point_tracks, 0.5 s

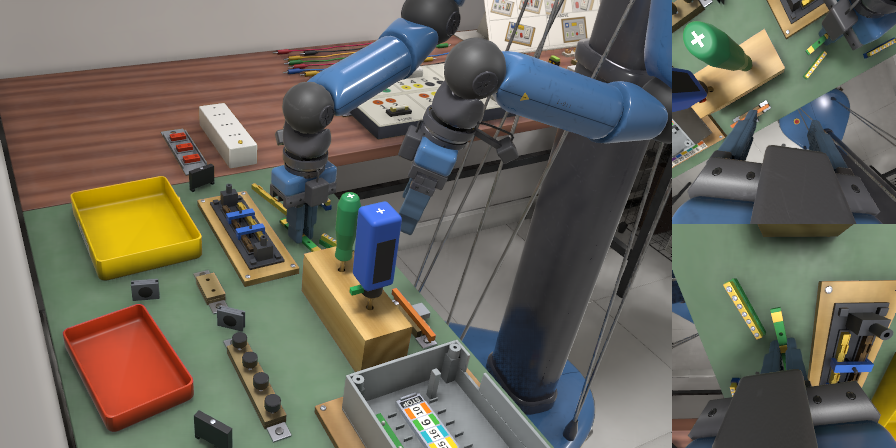R -58 12 1146, -8 82 57, -80 29 -52, 11. L 105 -23 987, -30 75 59, 24 -54 81, 74. Base. Camera 684, 8 -82 -57
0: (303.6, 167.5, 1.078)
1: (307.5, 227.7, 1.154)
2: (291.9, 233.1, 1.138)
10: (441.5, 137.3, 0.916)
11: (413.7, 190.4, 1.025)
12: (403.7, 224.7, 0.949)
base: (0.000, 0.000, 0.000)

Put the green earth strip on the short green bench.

0: (303.3, 169.7, 1.080)
1: (310.2, 228.6, 1.159)
2: (288.7, 236.2, 1.137)
